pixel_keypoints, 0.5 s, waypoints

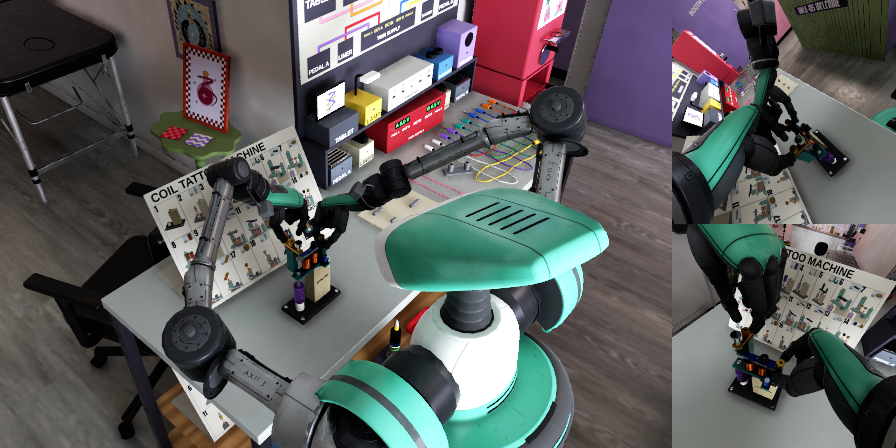R -27 37 1333, -30 89 35, -77 -44 47, 3, tips 17 35 124, 19 60 126, 7 45 63, -10 43 56, -22 42 51. L -93 20 1263, 4 75 66, -83 39 -39, 10, tips 15 -29 124, 15 -64 125, 6 -43 74, -10 -40 67, -22 -39 60. Base. Camera 1950, 0 -76 -65

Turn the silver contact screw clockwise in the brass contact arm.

R503450499490526500484521498t502519493i501479492m500500501r500500500l500500500 L449452504449523504461515504t499500500i500500500m499500500r500501499l500499500 B500500500
